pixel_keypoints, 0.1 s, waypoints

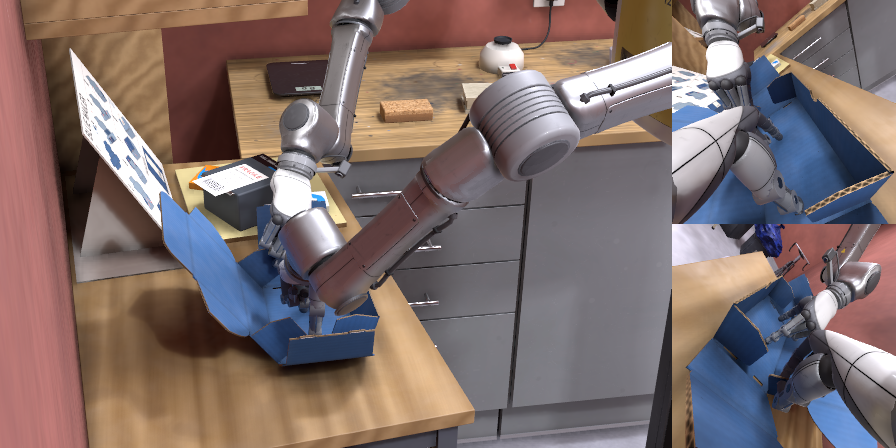R -102 64 1707, -42 85 32, 15 41 -90, 0, tips 18 43 122, 20 56 124, 7 48 67, -11 46 60. L -39 151 1609, 0 88 48, 22 47 -86, 63, tips 10 3 134, 16 -104 136, 7 -48 72, -11 -45 64. Base. Camera 911, -1 -88 -47

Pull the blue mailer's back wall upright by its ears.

R484481511447568507449575507t502520491i504481486m500500501r500500500 L474560505480680508472644500t500493501i500505501m500500500r500500500 B500501500
